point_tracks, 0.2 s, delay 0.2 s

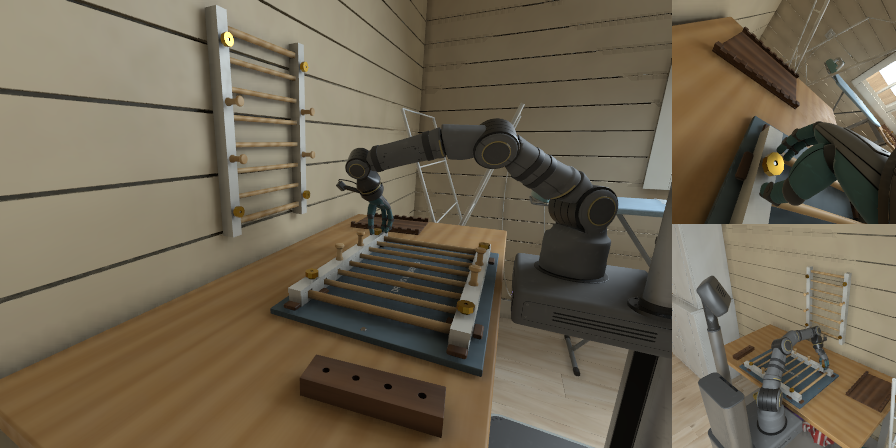R 123 17 957, -4 98 19, 75 -10 65, 40, tips 13 13 105, 20 66 105, 5 66 105. Base. Camera 309, 0 -97 -24
0: (380.3, 187.6, 0.934)
1: (370.4, 230.0, 0.938)
2: (384.2, 227.8, 0.977)
3: (0.013, 0.013, 0.105)
4: (0.020, 0.066, 0.105)
5: (0.005, 0.066, 0.105)
base: (0.000, 0.000, 0.000)

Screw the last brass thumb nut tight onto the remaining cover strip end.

0: (379.4, 180.6, 0.938)
1: (372.2, 223.3, 0.935)
2: (380.7, 220.7, 0.984)
3: (0.013, 0.014, 0.104)
4: (0.020, 0.065, 0.105)
5: (0.005, 0.064, 0.105)
